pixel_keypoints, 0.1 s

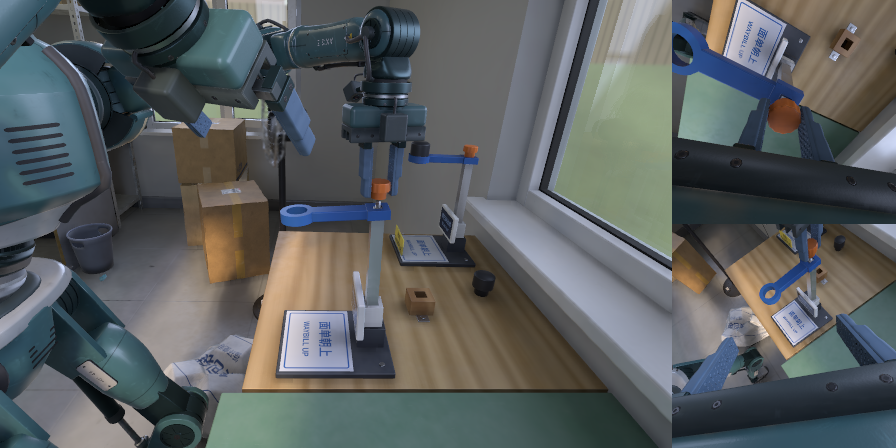R -85 -90 370, 25 35 90, 92 22 -34, 110. L 66 -55 580, -2 92 39, 96 -9 26, 32. Base. Camera 478, 4 -92 -40

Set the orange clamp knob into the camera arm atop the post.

R333211500 L547331507549451500536452514 B500500500
